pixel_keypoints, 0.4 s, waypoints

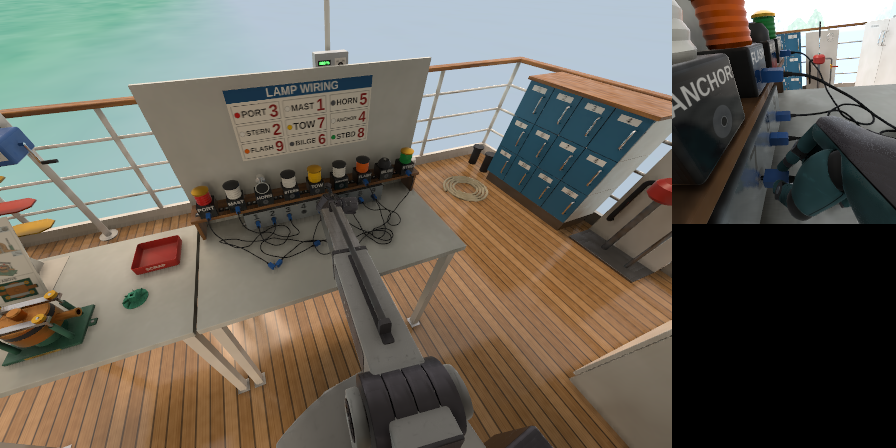R 56 -97 1212, -7 4 100, 99 -9 8, 0, tips 11 40 121, 16 63 122, 7 33 70, -8 29 64, -17 31 57. Base. Camera 836, 0 -71 -71

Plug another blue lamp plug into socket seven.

R513462506508467506512467506t512536477i507462482m500500500r500500499l500500501 B500500500
